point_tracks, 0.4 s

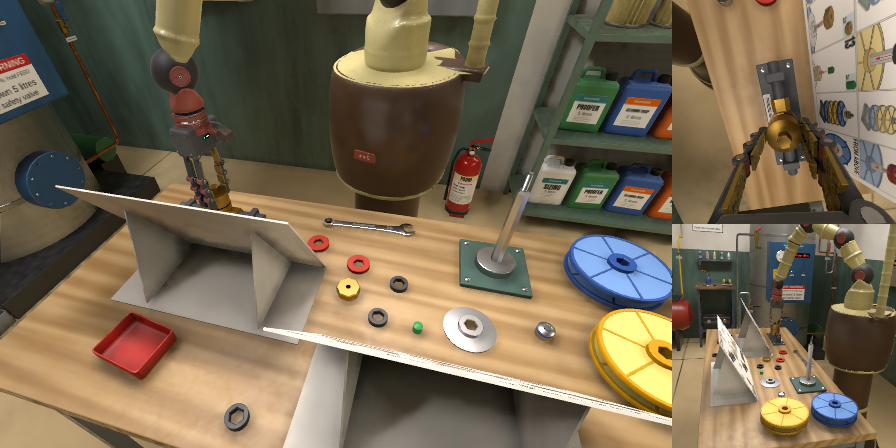R -288 -75 810, 4 75 66, -38 62 -69, 52. Camera 580, -3 -75 -66
0: (199.7, 146.5, 0.731)
1: (223.9, 183.5, 0.835)
2: (205.0, 200.3, 0.786)

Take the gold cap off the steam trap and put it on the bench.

0: (199.1, 145.8, 0.730)
1: (210.9, 184.5, 0.830)
2: (217.9, 197.6, 0.789)
